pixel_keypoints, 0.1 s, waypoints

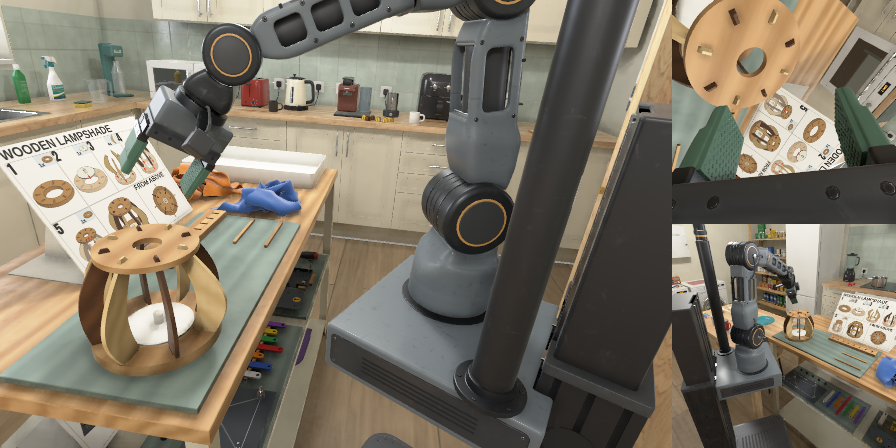R -242 -72 540, -61 75 26, -65 -29 -70, 75. Base. Camera 466, 6 -91 -41

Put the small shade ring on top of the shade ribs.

done
